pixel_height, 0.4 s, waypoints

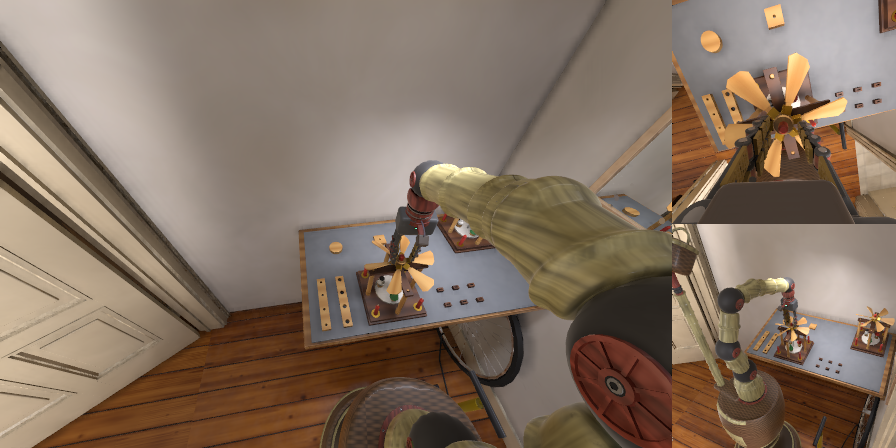R 206 561 406, 1 100 0, 100 -1 -6, 44. Base. Camera 825, 0 72 69, 100 0 0

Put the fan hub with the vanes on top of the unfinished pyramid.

R408245323500500500500 B500500500
